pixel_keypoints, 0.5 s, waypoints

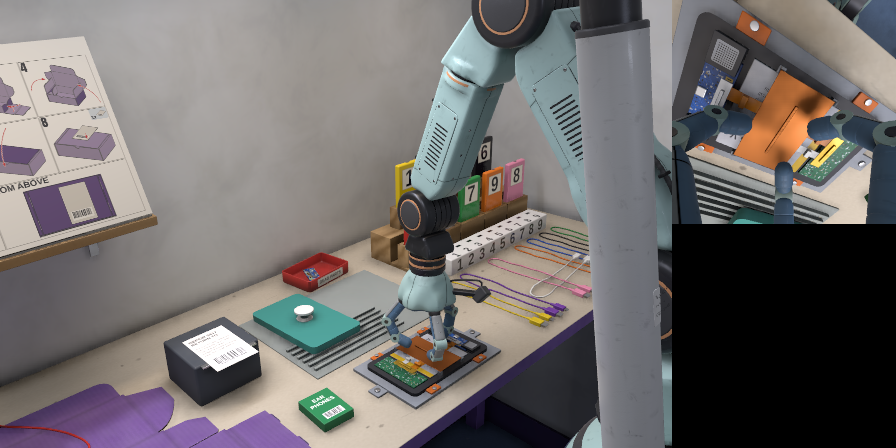R 154 215 1060, 3 94 34, -74 25 -62, 52, tips 0 -39 134, 27 15 133, -27 16 132. Base. Camera 1426, -5 -93 -37

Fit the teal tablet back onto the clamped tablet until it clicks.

R548550525564636518534652531t500508498i500500500m500500500 B500500500
